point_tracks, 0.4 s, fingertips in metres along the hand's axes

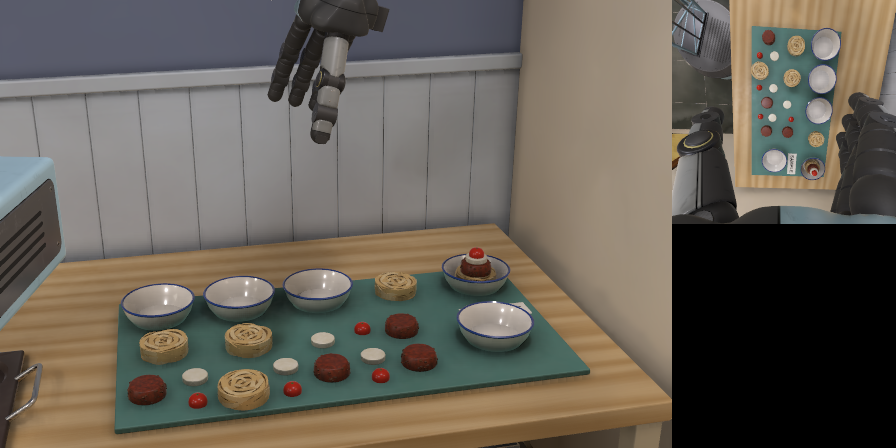R -36 -153 1178, -28 91 31, -21 -37 91, 152, tips 0 -92 176, 30 90 178, 0 90 178, -30 90 178. Base. Camera 665, -1 -93 -38
0: (333.8, 18.0, 1.141)
1: (320.5, 124.4, 1.100)
2: (297.2, 91.6, 1.256)
3 thumb: (0.000, -0.092, 0.176)
4 index: (0.030, 0.090, 0.178)
5 middle: (0.000, 0.090, 0.178)
6 ring: (-0.030, 0.090, 0.178)
base: (0.000, 0.000, 0.000)

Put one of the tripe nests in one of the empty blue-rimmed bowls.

0: (322.3, 17.1, 1.146)
1: (310.4, 123.0, 1.105)
2: (285.5, 90.7, 1.260)
base: (0.001, 0.000, -0.005)
